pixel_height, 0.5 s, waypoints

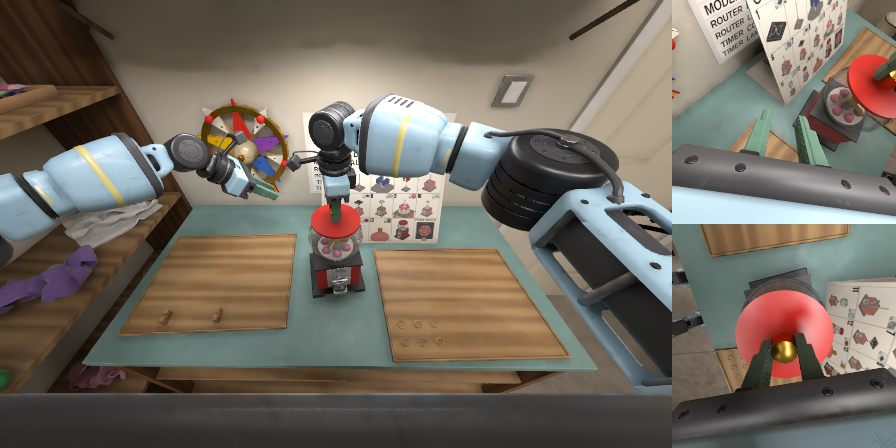R -3 363 415, 0 100 1, -14 0 99, 29. L -178 361 500, 61 70 36, 50 1 -87, 30. Base. Head 0 44. Camera 626, 0 70 72, 100 0 0

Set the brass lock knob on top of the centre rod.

R334213260501567500471 L270191265 B500500500
